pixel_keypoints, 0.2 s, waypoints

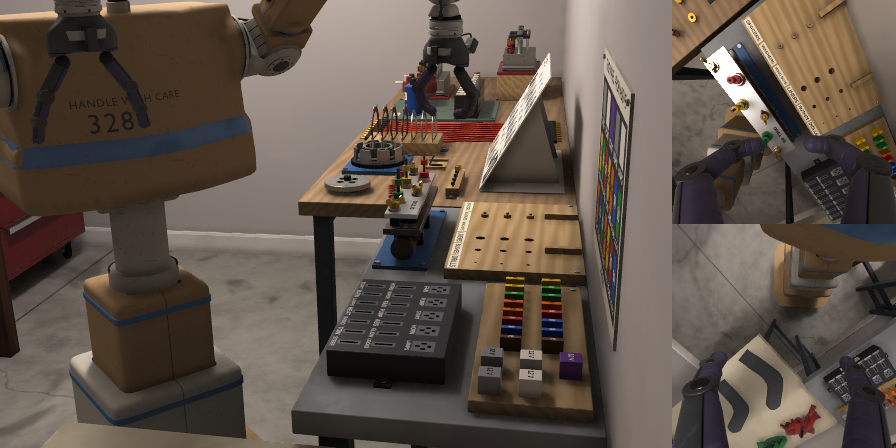R -332 -134 1178, 3 95 31, 82 -20 54, 126, tips 0 -74 146, 0 74 147. L 199 -194 1578, 3 95 31, 73 19 -65, 40, tips 0 28 130, 0 -28 130. Base. Camera 1403, -3 -95 -31

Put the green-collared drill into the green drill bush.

R247219500204364500307341500t500500500i500500500 L610239500625341499595335501t500500500i500500500 B500500500
